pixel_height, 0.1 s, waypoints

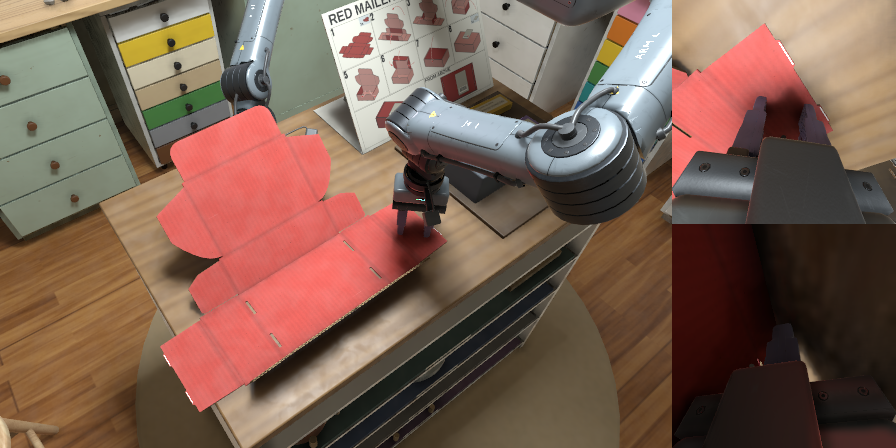R -50 766 653, 54 50 -68, -30 87 39, 0. L 152 773 622, 0 100 0, 99 0 -12, 40. Base. Camera 787, 0 78 63, 100 0 0

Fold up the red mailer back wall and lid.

R316210049510501509501 L412230007500500500501 B500500500
